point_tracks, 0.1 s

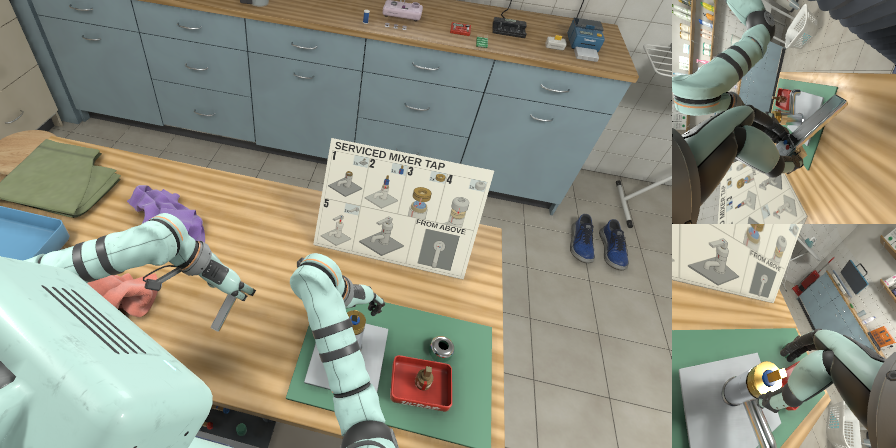R 42 188 975, -6 68 73, 94 -21 26, 61, tips 13 3 104, 18 76 106, 4 76 105. L -199 134 935, 14 35 93, -89 -37 27, 21, tips 13 -20 104, 18 -53 106, 4 -54 105. Base. Camera 1001, 6 -67 -74
0: (360.5, 278.6, 0.887)
1: (336.8, 317.1, 0.964)
2: (372.6, 307.2, 0.985)
3: (0.013, 0.003, 0.104)
4: (0.018, 0.076, 0.106)
5: (0.004, 0.076, 0.105)
10: (214.1, 275.1, 0.824)
11: (228.5, 285.4, 0.941)
12: (245.1, 293.7, 0.930)
13: (0.013, -0.020, 0.104)
14: (0.018, -0.053, 0.106)
15: (0.004, -0.054, 0.105)
base: (0.000, 0.000, 0.000)

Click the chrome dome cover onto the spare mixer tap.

0: (366.3, 271.1, 0.870)
1: (342.2, 315.0, 0.942)
2: (380.5, 298.0, 0.973)
3: (0.013, -0.003, 0.104)
4: (0.018, 0.081, 0.106)
5: (0.004, 0.081, 0.105)
10: (213.4, 275.0, 0.824)
11: (231.0, 286.8, 0.939)
12: (241.5, 292.0, 0.932)
13: (0.016, -0.042, 0.097)
14: (0.017, -0.038, 0.100)
15: (0.004, -0.049, 0.103)
